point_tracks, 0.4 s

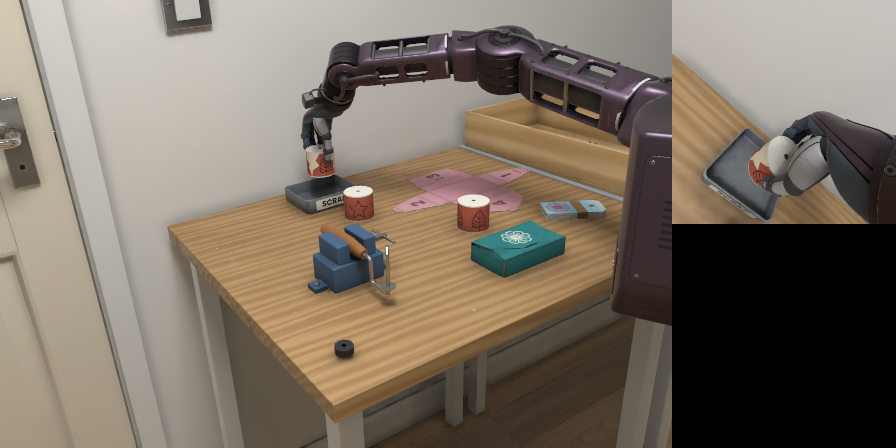R -32 -137 1213, 7 91 41, -53 -32 79, 46, tips 13 10 104, 18 69 105, 4 69 105, -11 63 102, -23 64 92. Base. Camera 476, -7 -91 -41
0: (313.3, 90.5, 1.164)
1: (327.3, 156.1, 1.187)
2: (309.8, 148.3, 1.239)
3: (0.013, 0.010, 0.104)
4: (0.018, 0.069, 0.105)
5: (0.004, 0.069, 0.105)
6: (-0.011, 0.063, 0.102)
7: (-0.023, 0.064, 0.092)
base: (0.000, 0.000, 0.000)

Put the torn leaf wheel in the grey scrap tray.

0: (313.7, 94.3, 1.166)
1: (325.4, 158.8, 1.195)
2: (311.8, 152.5, 1.236)
3: (0.014, 0.028, 0.101)
4: (0.018, 0.058, 0.104)
5: (0.004, 0.062, 0.104)
7: (-0.023, 0.065, 0.092)
